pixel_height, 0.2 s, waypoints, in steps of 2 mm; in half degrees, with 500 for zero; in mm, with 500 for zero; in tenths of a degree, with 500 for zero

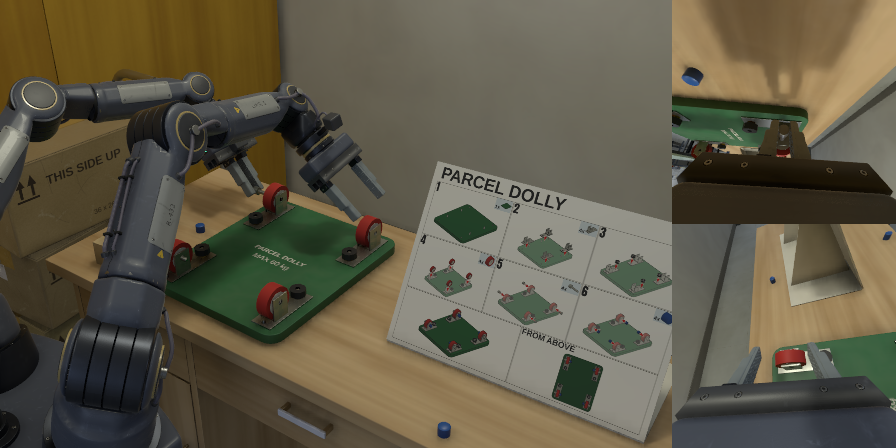R 42 685 1268, 65 68 -33, -59 17 -79, 66. L -178 740 1436, 52 76 -39, 60 0 80, 14. Base. Camera 1550, -1 50 87, 100 2 0

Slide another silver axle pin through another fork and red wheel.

R365201432 L254187405500500500486 B500500500
